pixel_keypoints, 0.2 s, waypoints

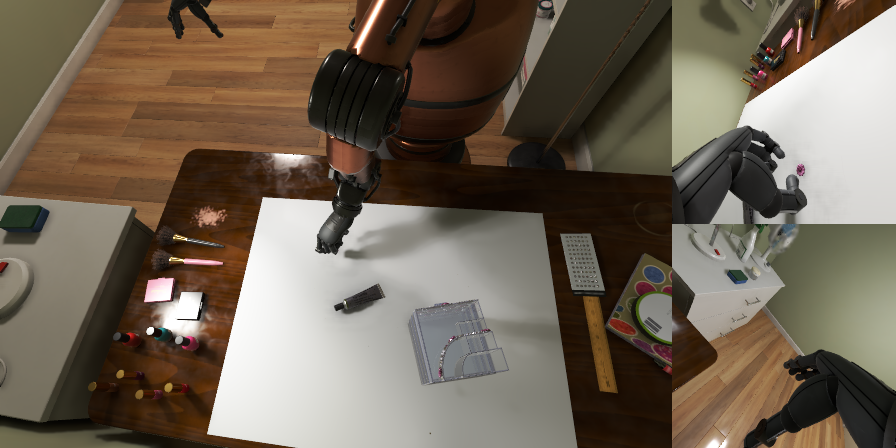R -316 -438 822, 9 44 89, -99 -8 14, 81, tips 13 -10 103, 18 89 104, 3 90 105, -11 90 102. L -3 49 860, 17 51 84, 70 -67 26, 15, tips 14 -20 90, 14 -59 91, 5 -37 62, -8 -34 55. Camera 817, -9 -44 -89

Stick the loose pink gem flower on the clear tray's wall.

L489495517505523516493541514t500501500i500500500m500500500r500500501
